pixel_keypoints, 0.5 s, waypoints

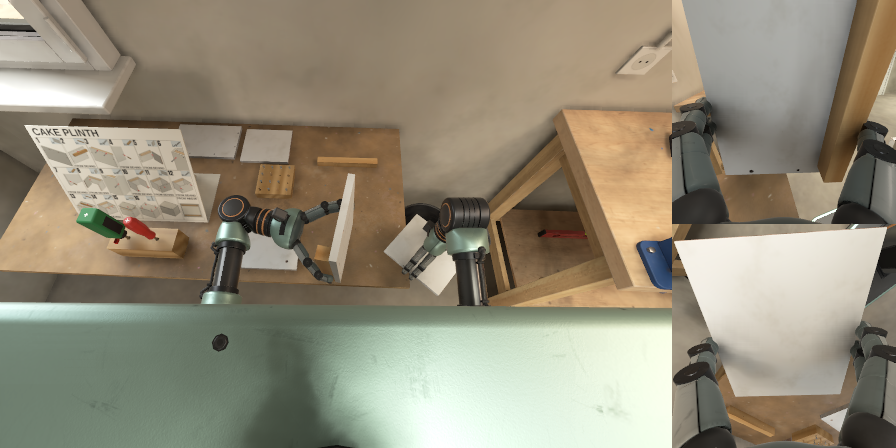R 244 75 751, 0 39 92, -67 68 -29, 126, tips 0 -81 142, 12 81 142, -12 81 143. L 8 35 583, 96 23 -17, -27 91 -30, 126, tips 0 81 140, 12 -81 142, -12 -81 142. Base. Camera 830, 0 -42 -91

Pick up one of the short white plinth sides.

R605517500604512500573570500t500543509i500471508m500469509 L450503497493574498512477499t500454510i500543509m500542509 B499500492
